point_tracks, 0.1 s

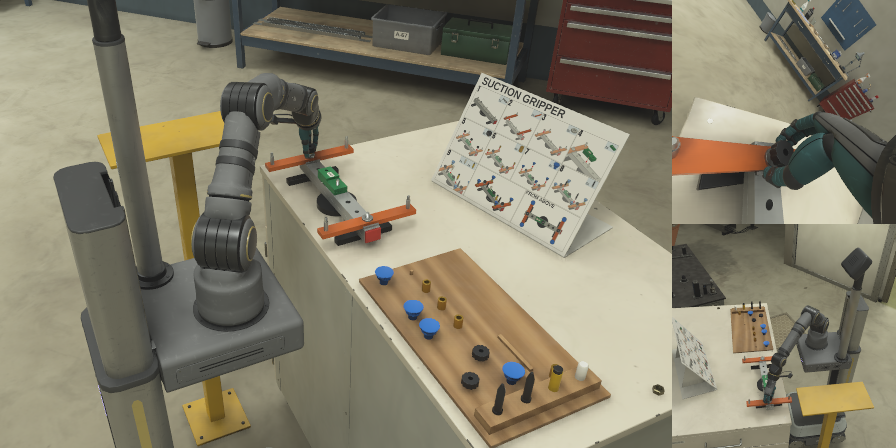R -69 -191 1852, 0 83 55, 22 -54 81, 34, tips 13 17 104, 21 63 105, 5 63 105. Base. Camera 1885, 1 -82 -57
0: (307.5, 106.4, 1.786)
1: (305.7, 153.9, 1.831)
2: (311.0, 144.5, 1.874)
3: (0.013, 0.017, 0.104)
4: (0.021, 0.063, 0.105)
5: (0.005, 0.063, 0.105)
base: (0.000, 0.000, 0.000)

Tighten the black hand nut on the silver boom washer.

0: (307.9, 104.2, 1.783)
1: (311.9, 151.7, 1.829)
2: (305.3, 141.9, 1.872)
3: (0.013, 0.016, 0.104)
4: (0.020, 0.063, 0.105)
